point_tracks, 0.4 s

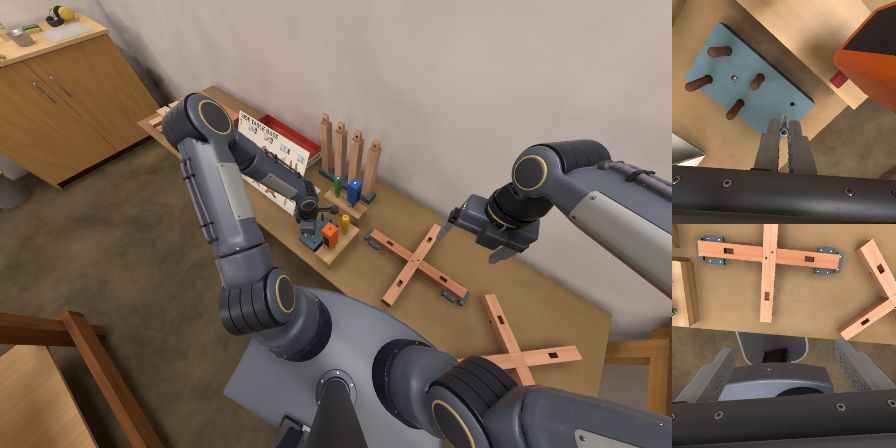R 277 46 473, 0 51 86, 87 42 -25, 100. L -92 28 858, 0 51 86, -7 86 -50, 8. Base. Camera 856, 0 -51 -86
0: (502.7, 213.8, 0.370)
1: (438.1, 232.7, 0.488)
2: (496.0, 257.8, 0.459)
10: (307.8, 213.2, 0.754)
11: (310.5, 233.4, 0.851)
12: (311.4, 227.0, 0.865)
base: (0.000, 0.000, 0.000)

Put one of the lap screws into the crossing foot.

0: (502.8, 213.8, 0.370)
1: (438.1, 232.7, 0.488)
2: (496.0, 257.8, 0.459)
10: (309.1, 185.5, 0.716)
11: (312.0, 209.3, 0.814)
12: (312.4, 204.8, 0.825)
